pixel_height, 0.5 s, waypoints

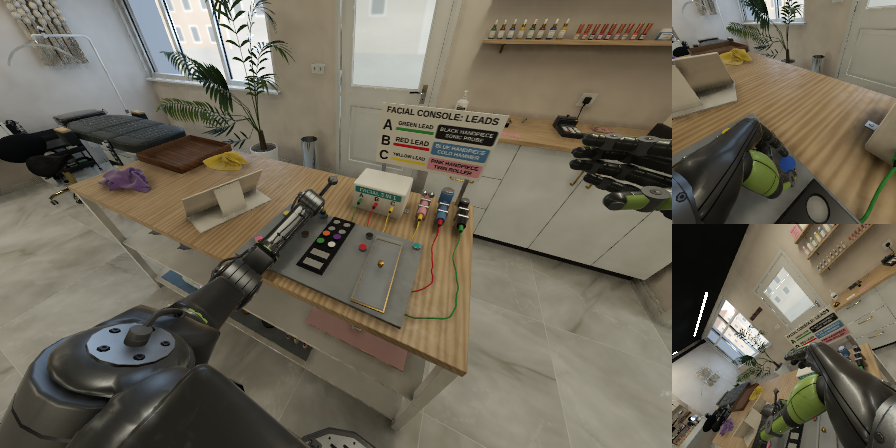R 286 110 219, -87 10 48, 47 -10 88, 96, tips 15 -12 123, 21 106 124, 4 106 125, -13 107 122, -28 104 102. L -54 535 693, 39 85 34, 65 0 -76, 11, tips 15 -28 124, 15 -65 125, 7 -44 67, -10 -40 60, -21 -40 54. Base. Camera 571, 0 65 76, 100 0 0

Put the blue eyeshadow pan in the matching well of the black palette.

R605168461500500500500 L327216063500499500489t501489497i501510498m500499496r499498497l500499498 B500500500
